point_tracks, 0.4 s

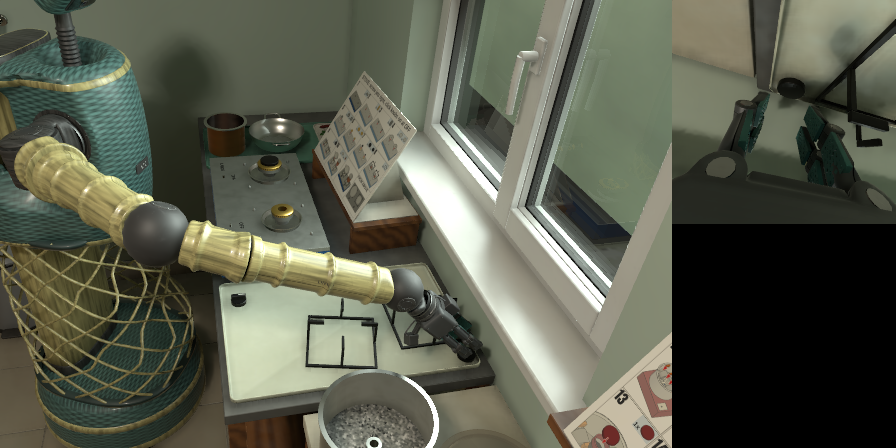R 283 251 1301, 66 52 55, -22 -57 79, 48. Base. Camera 1006, 5 -82 -57
0: (432.2, 313.0, 1.235)
1: (469.1, 347.7, 1.274)
2: (457.1, 325.6, 1.328)
base: (0.000, 0.000, 0.000)

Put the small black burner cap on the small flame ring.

0: (432.7, 313.6, 1.237)
1: (465.9, 341.6, 1.292)
2: (461.0, 332.5, 1.314)
